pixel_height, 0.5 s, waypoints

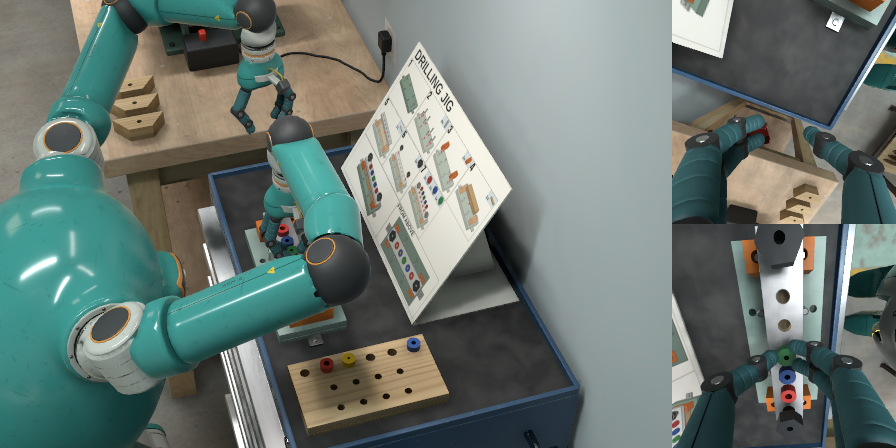R -93 1228 1246, -3 100 0, -96 -2 -27, 12, tips 0 -15 145, 12 13 147, -12 16 146. L -154 1188 1545, 0 100 1, -82 0 -57, 42, tips 0 30 146, 12 -29 146, -12 -29 147. Base. Camera 1313, -1 69 73, 100 2 0

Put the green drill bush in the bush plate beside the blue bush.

R292250077500500500488t500510496i500492497m500491497 L263119125t500500500i500500500m500500500 B500500500
